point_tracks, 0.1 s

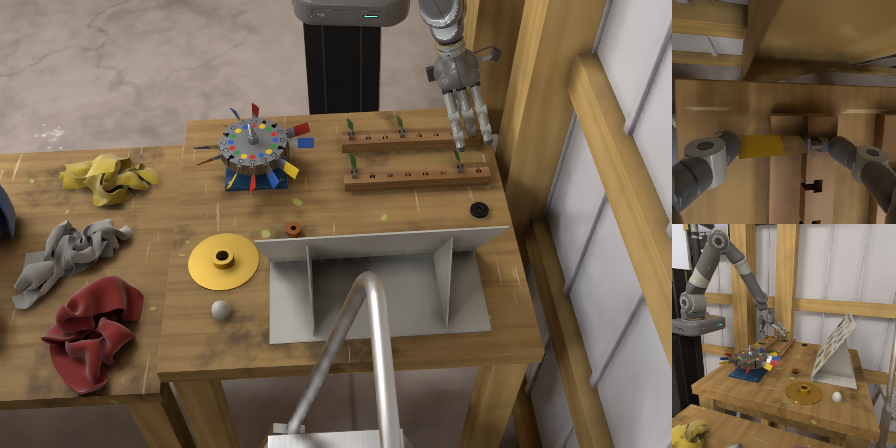R 303 -244 1710, 28 76 59, 1 61 -79, 70, tips 0 -47 176, 30 110 169, 0 47 178, -30 109 168. Base. Camera 1217, -3 -63 -77
0: (456.2, 72.4, 1.639)
1: (463.0, 108.4, 1.745)
2: (469.0, 127.7, 1.674)
3: (0.000, -0.047, 0.176)
4: (0.030, 0.110, 0.169)
5: (0.000, 0.047, 0.178)
6: (-0.030, 0.109, 0.168)
base: (0.000, 0.000, 0.000)

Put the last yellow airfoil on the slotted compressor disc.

0: (455.9, 72.0, 1.633)
1: (463.5, 108.8, 1.734)
2: (468.3, 125.2, 1.678)
3: (0.000, -0.035, 0.174)
4: (0.030, 0.103, 0.173)
5: (0.000, 0.026, 0.174)
6: (-0.030, 0.101, 0.173)
